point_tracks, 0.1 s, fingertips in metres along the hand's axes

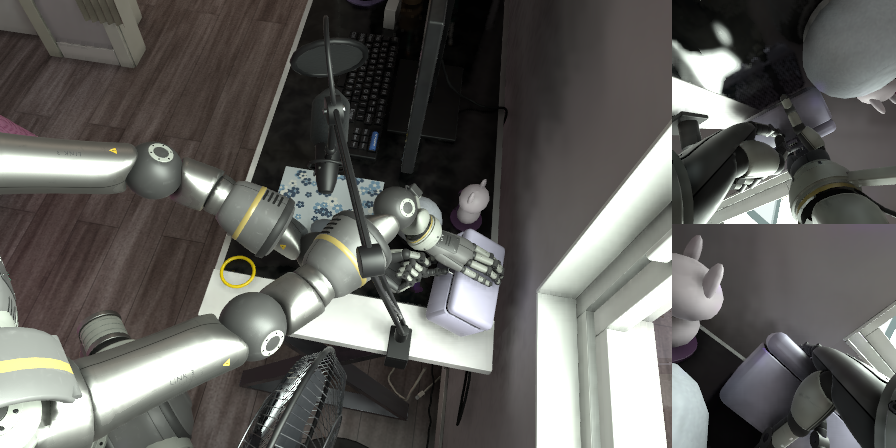R 230 82 1004, 22 59 78, 92 14 -37, 81, tips 13 -19 98, 18 113 88, 3 115 89, -10 113 87, -24 100 76. L 163 59 934, 82 -27 -50, -54 -67 -51, 0, tips 28 -66 79, 24 -92 102, 4 -34 54, -8 -32 49, -19 -31 46. Camera 957, 0 -51 -86
0: (455.5, 229.5, 0.911)
1: (431.7, 262.3, 1.022)
2: (485.8, 271.6, 0.986)
3 thumb: (0.013, -0.019, 0.098)
4 index: (0.018, 0.113, 0.088)
5 middle: (0.003, 0.115, 0.089)
6 ring: (-0.010, 0.113, 0.087)
7 little: (-0.024, 0.100, 0.076)
10: (369.7, 272.6, 0.994)
11: (426.1, 253.1, 0.928)
12: (431.3, 260.4, 0.939)
13 thumb: (0.028, -0.066, 0.079)
14 index: (0.024, -0.092, 0.102)
15 middle: (0.004, -0.034, 0.054)
16 ring: (-0.008, -0.032, 0.049)
17 little: (-0.019, -0.031, 0.046)

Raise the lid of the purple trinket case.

0: (453.5, 237.6, 0.929)
1: (426.4, 268.0, 1.039)
2: (479.3, 279.2, 1.007)
4 index: (0.018, 0.101, 0.096)
5 middle: (0.004, 0.103, 0.097)
6 ring: (-0.010, 0.110, 0.089)
7 little: (-0.024, 0.099, 0.077)
10: (371.5, 273.6, 0.997)
11: (427.8, 254.1, 0.932)
12: (432.9, 261.4, 0.942)
13 thumb: (0.028, -0.065, 0.080)
14 index: (0.026, -0.102, 0.098)
16 ring: (-0.008, -0.032, 0.050)
17 little: (-0.018, -0.031, 0.046)
